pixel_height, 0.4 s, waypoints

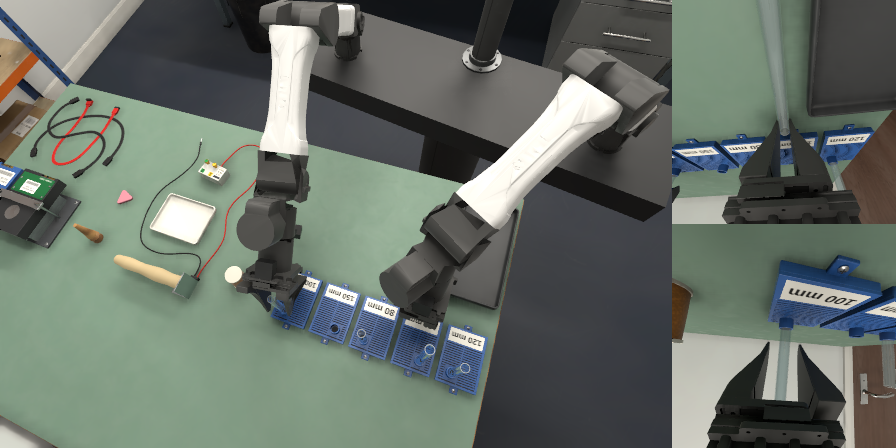R -174 680 152, -17 57 -80, 98 -1 -21, 38. L 92 717 176, -12 95 -30, 93 0 -37, 13. Camera 731, -9 90 42, 99 10 0

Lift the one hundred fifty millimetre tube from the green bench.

R281301044502500500499 L422295013500500500495
